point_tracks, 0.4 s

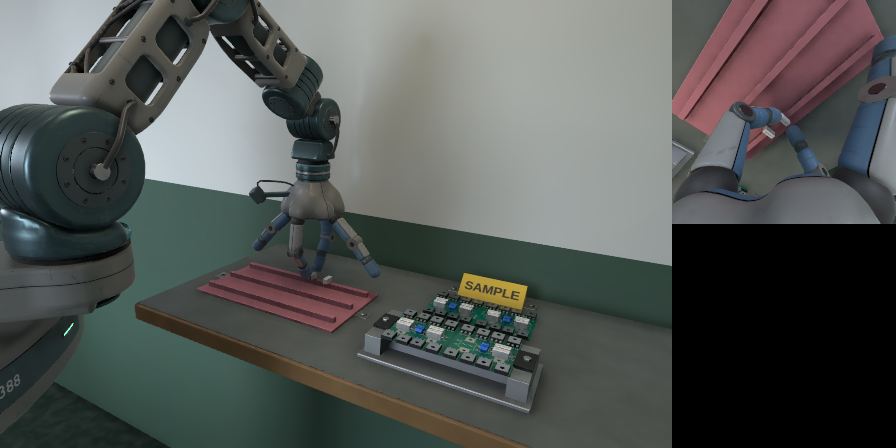R -44 75 848, -2 96 27, 50 -22 84, 17, tips 0 -18 157, 124 0 138, 0 18 158, -124 0 138. Base. Camera 341, 3 -96 -27
0: (311.8, 200.1, 0.816)
1: (305.5, 267.4, 0.833)
2: (316.5, 261.5, 0.864)
3: (0.000, -0.018, 0.157)
4: (0.124, 0.000, 0.138)
5: (0.000, 0.018, 0.158)
6: (-0.124, 0.000, 0.138)
base: (0.000, 0.000, 0.000)

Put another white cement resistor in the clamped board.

0: (311.8, 201.0, 0.817)
1: (306.7, 267.6, 0.837)
2: (315.3, 262.9, 0.861)
3: (0.000, -0.014, 0.157)
5: (0.000, 0.013, 0.158)
